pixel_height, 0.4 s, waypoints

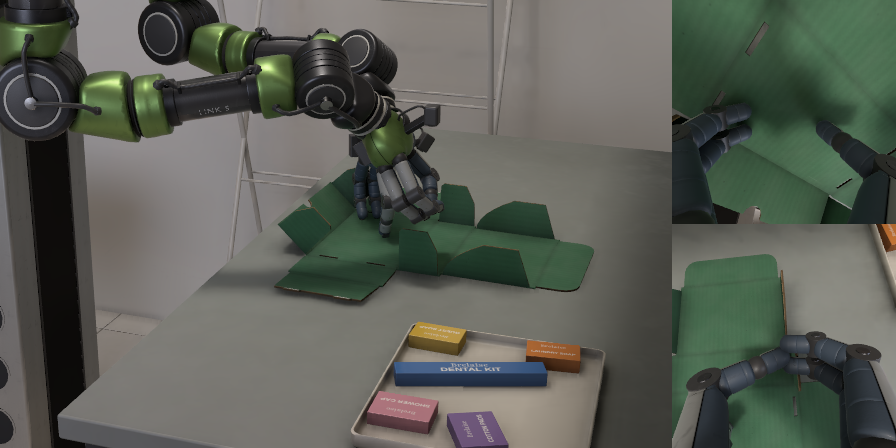R 137 475 1328, 55 81 -22, -36 -1 -93, 0, tips 0 -4 128, 12 5 130, -12 5 130. L 68 544 1487, 2 100 -2, 23 -2 -97, 62, tips 0 40 139, 12 -39 140, -12 -39 140. Base. Camera 558, 1 35 94, 100 -2 0

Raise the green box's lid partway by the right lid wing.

R442218079502500505500t500501501i500499500m500500500 L375227003497500499496t500500500i500501501m500507502 B500500500
